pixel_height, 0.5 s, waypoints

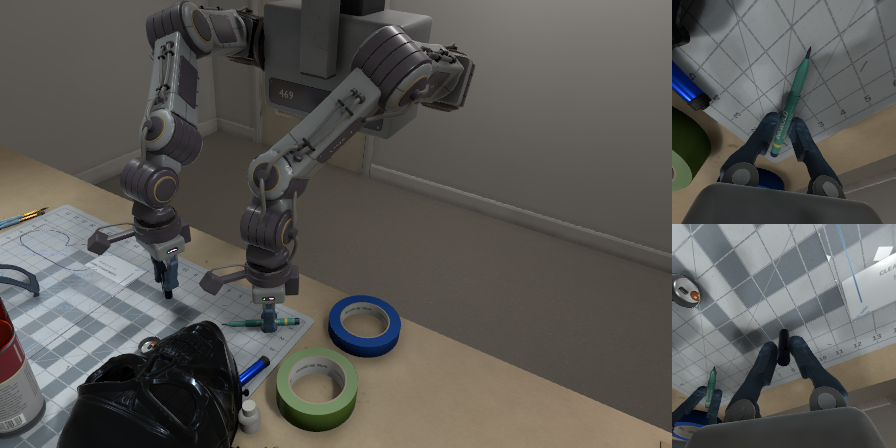R -245 514 598, 0 100 0, -72 0 70, 11. L -70 542 544, 0 100 0, -13 0 99, 9. Base. Camera 558, 4 55 84, 100 -7 0

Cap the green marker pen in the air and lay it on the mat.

R163259080494500482489 L267305042501509515491
